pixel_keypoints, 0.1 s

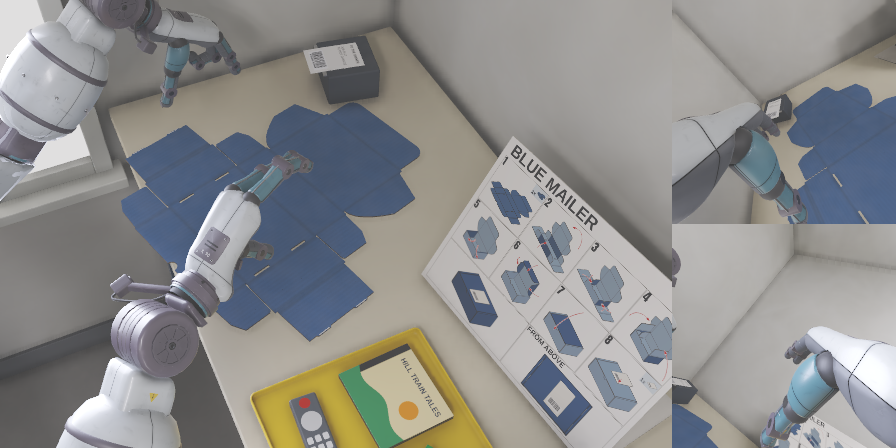R -80 -22 1088, 53 -22 82, 30 -85 -42, 119, tips 21 -14 152, 30 130 154, 6 130 154. L -242 -255 1430, 0 63 77, -80 47 -38, 86, tips 21 14 152, 22 -129 153, 9 -55 93. Base. Camera 1141, 0 -63 -77

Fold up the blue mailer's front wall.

R385504500429534498454412502t500500500i496500500m500464492 L356206500341304501389272499t500500500i500500500m500500500 B500500500
